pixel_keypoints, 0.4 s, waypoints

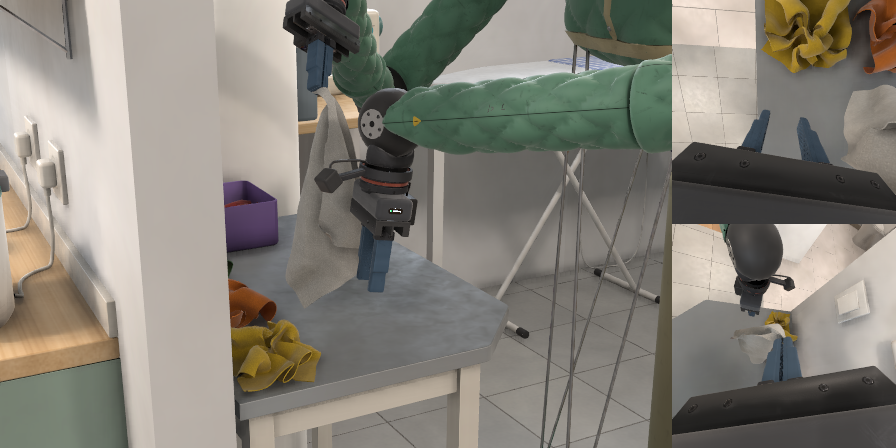R -26 -197 1354, -7 90 -43, -70 -35 -63, 2. L 46 70 1288, -12 96 26, -27 -28 92, 39. Base. Camera 560, -2 -96 -30

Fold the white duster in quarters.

R487187500485294499477286501 L546446500 B500500500
